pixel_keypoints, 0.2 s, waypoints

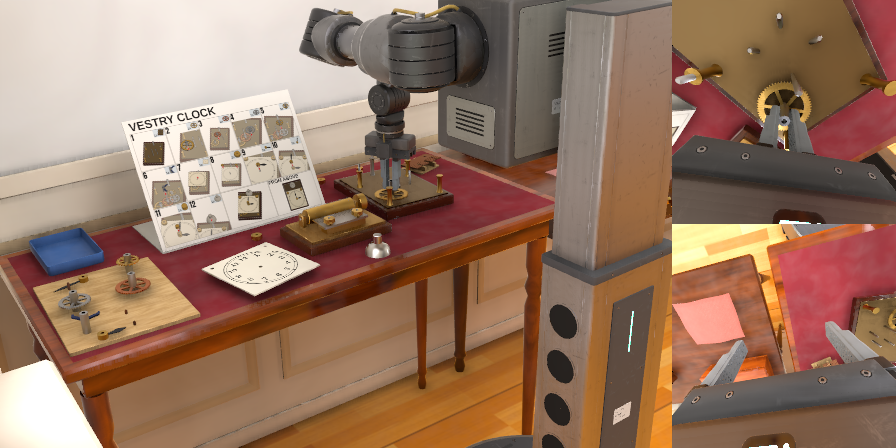R 456 -299 1940, 5 92 39, -83 25 -49, 110. L 130 -95 1928, 5 92 39, 89 14 -43, 14. Base. Camera 738, -5 -92 -39

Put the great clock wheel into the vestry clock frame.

R691237500 L553367500562441499545437502 B500500500
